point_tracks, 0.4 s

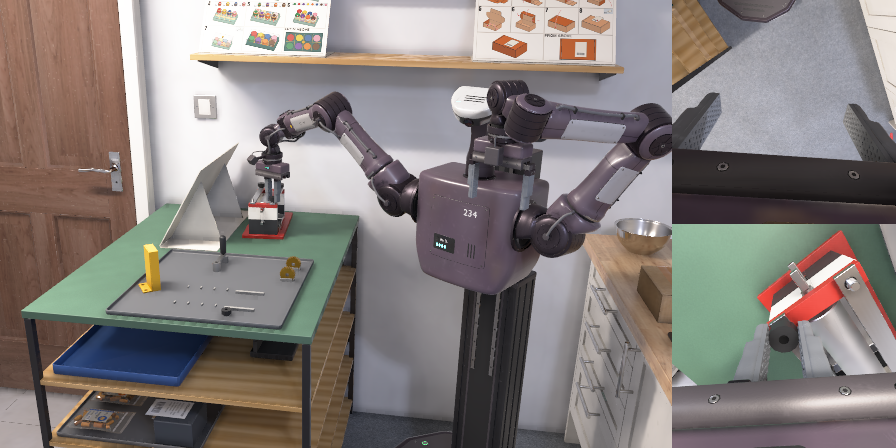R -208 -87 2200, -1 95 33, -81 -20 56, 24. L 338 -55 1389, -1 94 33, 74 23 -63, 110. Base. Camera 779, 2 -95 -33
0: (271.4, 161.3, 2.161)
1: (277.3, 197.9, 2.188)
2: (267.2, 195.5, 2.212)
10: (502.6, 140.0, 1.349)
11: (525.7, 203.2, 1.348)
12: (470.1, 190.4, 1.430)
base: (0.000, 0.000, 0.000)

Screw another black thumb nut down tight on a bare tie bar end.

0: (271.3, 161.6, 2.162)
1: (273.6, 197.7, 2.193)
2: (270.8, 196.2, 2.209)
10: (502.6, 140.0, 1.350)
11: (525.6, 203.2, 1.348)
12: (470.0, 190.3, 1.430)
